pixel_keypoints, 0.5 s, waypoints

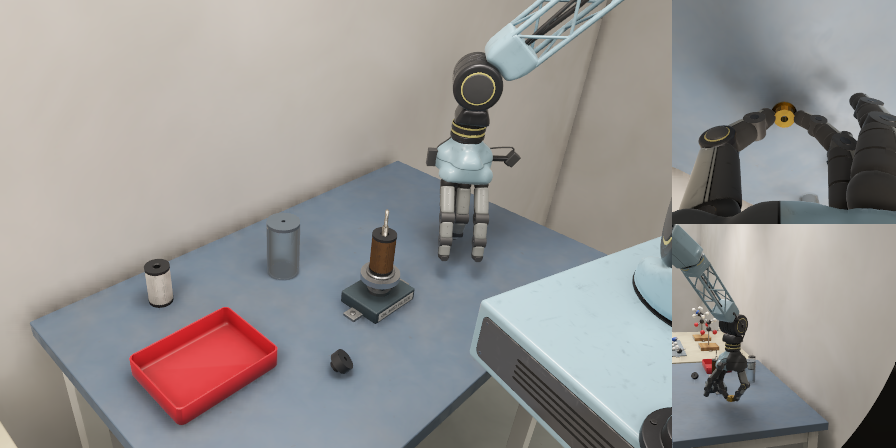R 221 -2 1150, -5 85 52, 2 52 -85, 24, tips 0 -24 175, 30 94 176, 0 23 178, -30 95 176. Camera 1453, 5 -85 -53

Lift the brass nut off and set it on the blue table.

R623434521613510515614522526t500511496i500500500m500482493r500500500
